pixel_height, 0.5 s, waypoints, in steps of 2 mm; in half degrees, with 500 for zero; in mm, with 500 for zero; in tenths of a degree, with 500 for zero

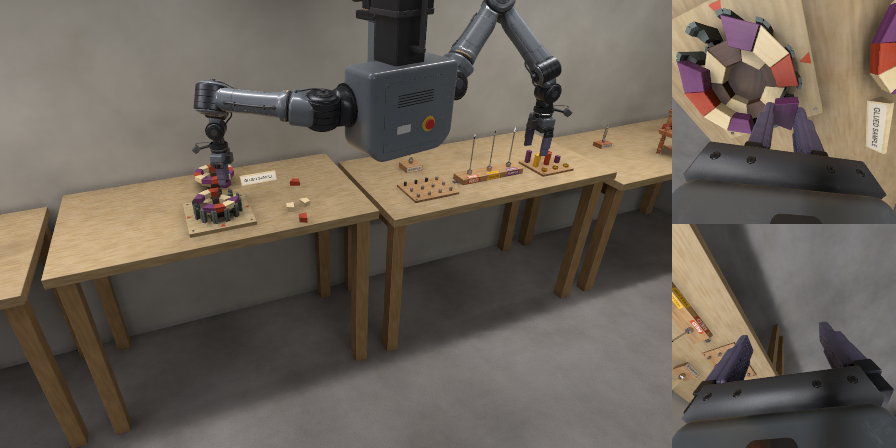R 733 674 1656, 0 100 0, 20 0 -98, 94. L -452 799 1675, 0 100 0, 15 0 99, 29. Base. Camera 1782, -1 51 86, 100 2 0

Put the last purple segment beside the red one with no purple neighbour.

R535146554 L221182486500502500490 B500500500
